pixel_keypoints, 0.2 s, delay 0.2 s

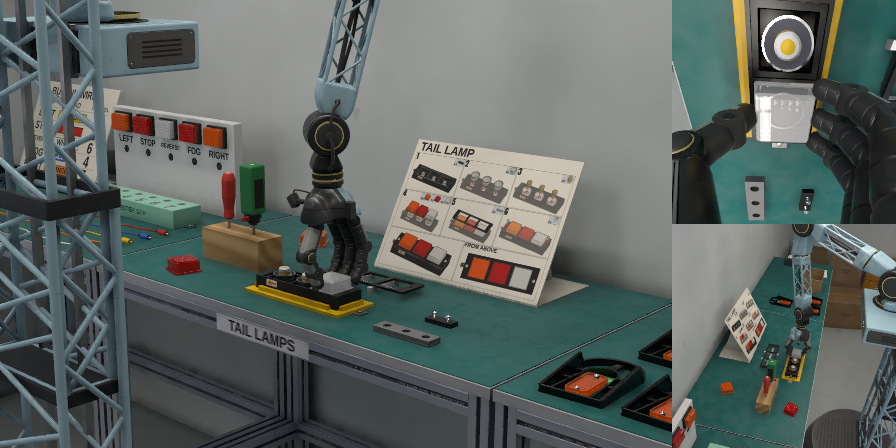R -9 98 2158, 3 97 23, 69 -19 70, 50, tips 0 -37 175, 30 35 178, 0 36 177, -30 35 178. Camera 669, 0 -97 -24

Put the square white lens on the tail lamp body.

R492486500481582499507569501t500499500i500500499m500501500r500501500
